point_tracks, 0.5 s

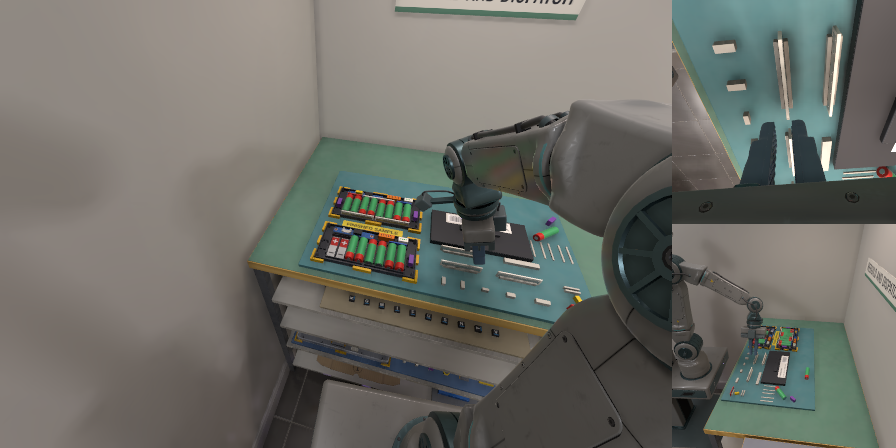R 287 62 563, 34 72 60, 26 -69 68, 13. Base. Camera 516, 0 -70 -72
0: (475.0, 208.6, 0.492)
1: (478.3, 259.9, 0.552)
2: (477.0, 247.6, 0.575)
base: (0.000, 0.000, 0.000)

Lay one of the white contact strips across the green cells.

0: (516.4, 222.8, 0.495)
1: (526.5, 271.8, 0.547)
2: (523.2, 258.9, 0.569)
